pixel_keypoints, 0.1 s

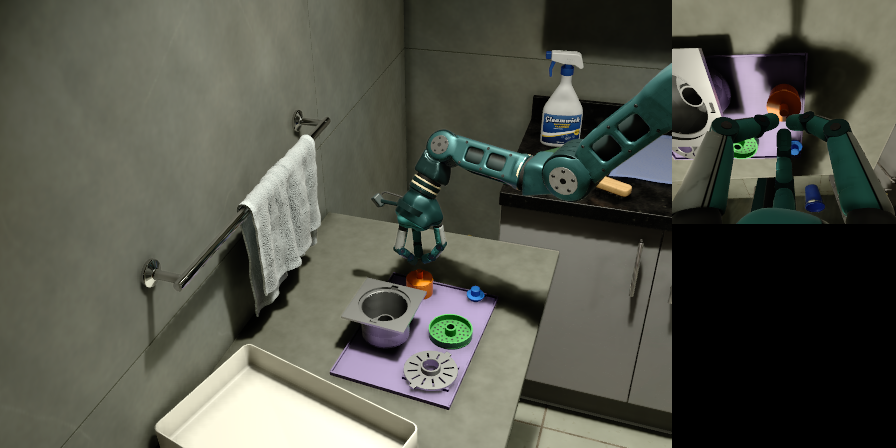R 176 68 1578, 7 83 55, 84 -35 42, 9, tips 0 -16 150, 10 6 149, -10 6 149. Camera 1051, -7 -83 -56

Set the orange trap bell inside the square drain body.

R581487508573563506589553508t500496503i507504504m493504504
